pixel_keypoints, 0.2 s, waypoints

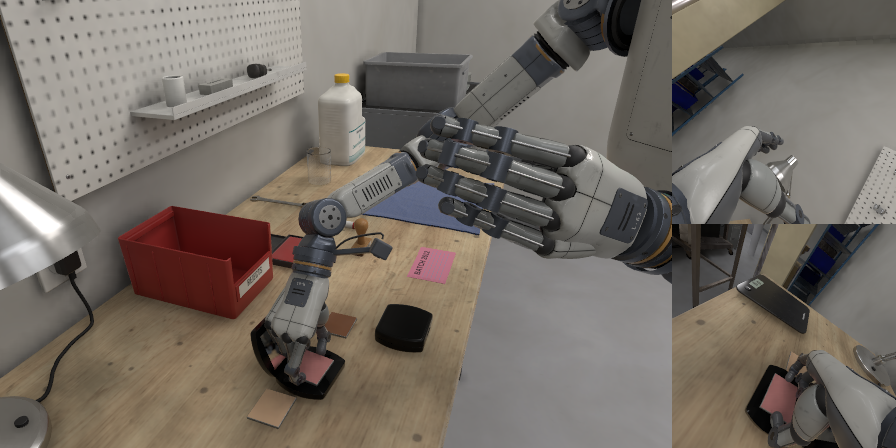R -37 212 712, 8 90 43, -44 42 -80, 30, tips 16 16 113, 16 77 114, 6 45 63, -10 43 56, -22 42 51. L 98 -58 369, -85 -33 40, 43 1 90, 96, tips 15 12 123, 21 -106 124, 4 -106 125, -13 -107 122, -28 -104 102. Camera 528, -2 -89 -45

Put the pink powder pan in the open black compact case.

R466615503480702494469725511t500509498i501490497m500500500r500500500l500500501 L794459500
